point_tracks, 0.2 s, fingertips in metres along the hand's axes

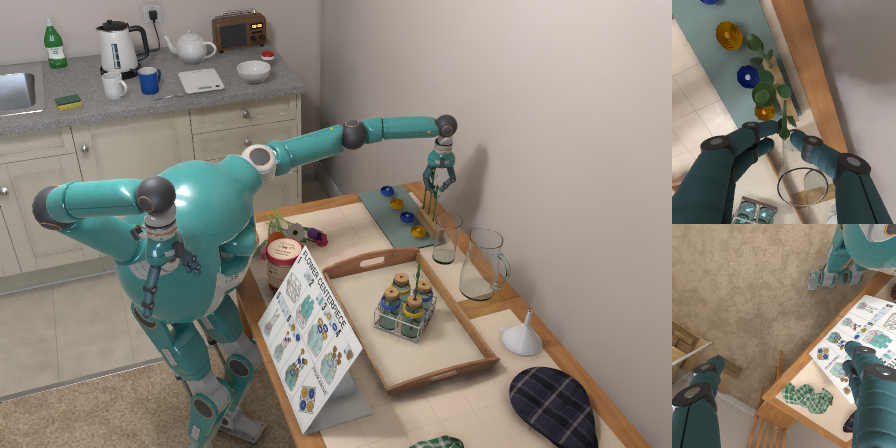R -342 134 1403, -2 80 59, 46 -52 72, 126, tips 0 -75 146, 12 74 147, -12 74 147. L 344 -123 2286, -3 81 59, 100 7 -5, 14, tips 0 15 144, 12 -14 145, -12 -18 148. Base. Camera 1454, 2 -80 -59
0: (162.9, 242.1, 1.332)
1: (147.2, 309.1, 1.350)
2: (191.7, 267.7, 1.456)
3 thumb: (0.000, -0.075, 0.146)
4 index: (0.012, 0.074, 0.147)
5 middle: (-0.012, 0.074, 0.147)
10: (440.8, 156.0, 2.216)
11: (441.6, 187.0, 2.285)
12: (431.5, 186.3, 2.287)
13 thumb: (0.000, 0.015, 0.144)
14 index: (0.012, -0.014, 0.145)
15 middle: (-0.012, -0.018, 0.148)
base: (0.000, 0.000, 0.000)

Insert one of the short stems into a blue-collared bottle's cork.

10: (440.8, 156.0, 2.216)
11: (440.2, 186.9, 2.286)
12: (432.9, 186.4, 2.287)
13 thumb: (0.000, 0.009, 0.143)
14 index: (0.012, -0.008, 0.143)
15 middle: (-0.012, -0.014, 0.148)
